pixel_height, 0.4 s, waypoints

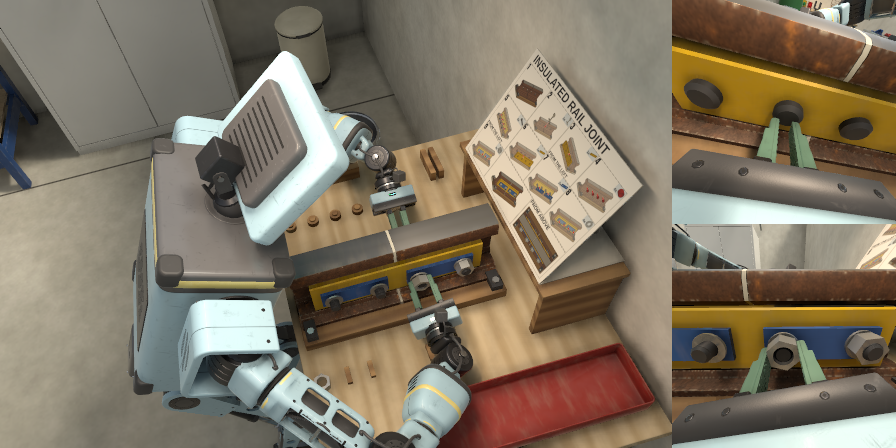R 60 1217 726, -22 0 97, 95 -22 22, 36. L 27 1219 870, 21 42 -88, -97 -1 -24, 16. Base. Camera 1316, -9 79 60, 99 12 0

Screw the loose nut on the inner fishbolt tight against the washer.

R419284100485500567492 L403237097500500500500 B500500500
